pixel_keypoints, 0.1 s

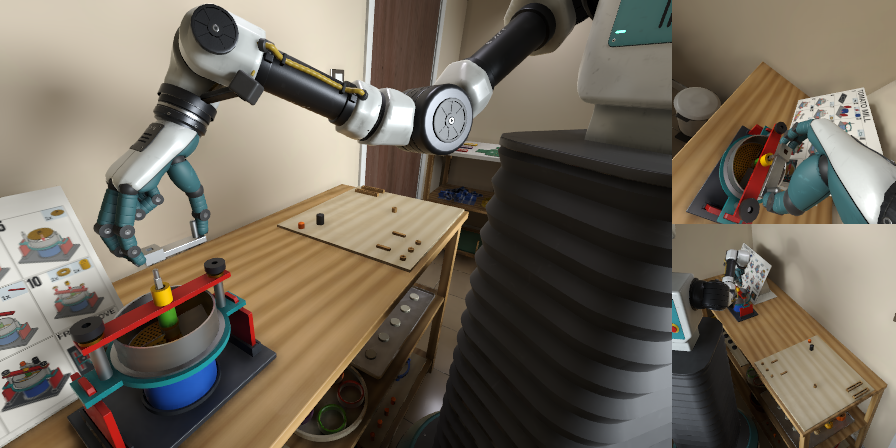R -207 18 400, 3 89 45, -63 37 -69, 68, tips 15 6 124, 24 89 125, 6 89 125, -10 42 56, -22 42 51. Base. Camera 425, 2 -91 -41

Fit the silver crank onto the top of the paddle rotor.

R305380499362506489304543515t501512500i499494500m500494499r500499500l501499500 B500500500
